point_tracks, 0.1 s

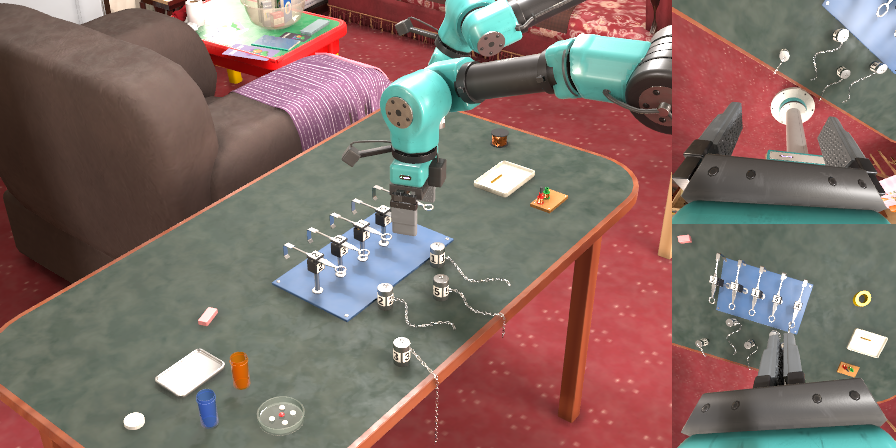R 178 -250 1844, -36 72 59, 25 -54 80, 5. L 126 -23 1539, 4 84 54, 35 -52 78, 94. Camera 1140, -4 -84 -54
0: (454.4, 41.1, 1.773)
1: (426.2, 95.8, 1.834)
2: (428.4, 90.2, 1.854)
10: (413.4, 142.7, 1.474)
11: (423.1, 191.4, 1.584)
12: (402.9, 227.5, 1.495)

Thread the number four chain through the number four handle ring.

0: (456.5, 39.5, 1.776)
1: (428.3, 94.2, 1.837)
2: (430.5, 88.7, 1.857)
10: (413.4, 142.6, 1.474)
11: (423.1, 191.3, 1.584)
12: (402.9, 227.4, 1.495)
